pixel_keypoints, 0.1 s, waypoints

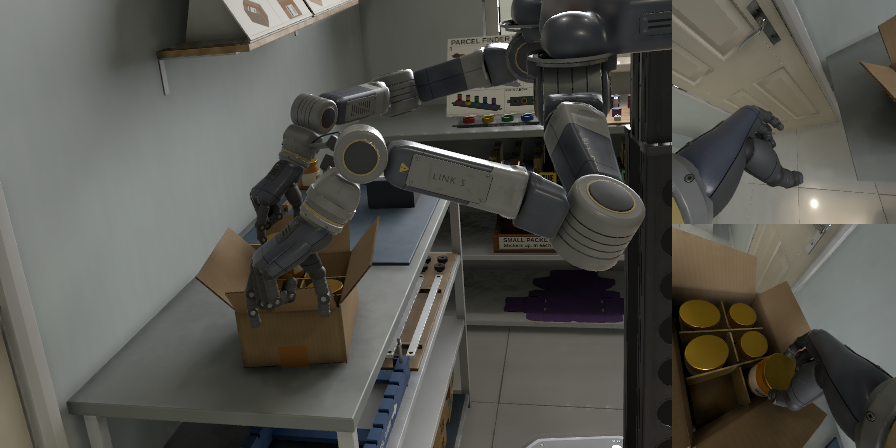R -101 23 1507, 11 94 33, -80 28 -52, 38, tips 15 12 124, 14 83 125, 6 45 63, -10 43 56, -22 42 50. L -62 118 1072, 11 94 34, 99 -14 9, 51, tips 15 -2 125, 15 -92 126, 6 -44 74, -10 -40 66, -21 -39 60. Base. Camera 668, -11 -94 -33

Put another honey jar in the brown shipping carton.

R440464511458549508439559513t502535492i505464492m500500500r500500500l500500500 L441504500481624500424637500t500500500i500500500m500500499r500500500l501500500 B500501500
